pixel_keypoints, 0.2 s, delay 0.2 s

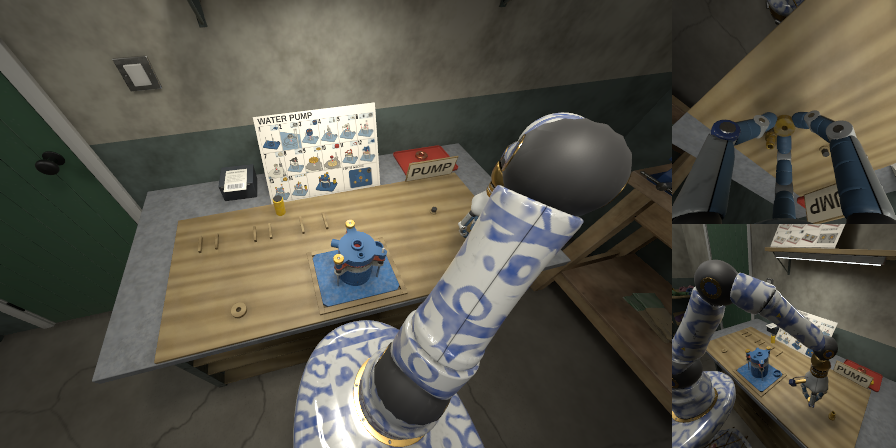R 382 24 735, 1 63 78, -61 -61 50, 19, tips 0 -18 147, 16 10 147, -14 8 146. Base. Camera 704, 0 -64 -77

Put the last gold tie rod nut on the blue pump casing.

R628460422615512440606507422t500513494i482488490m515491491 B500500500
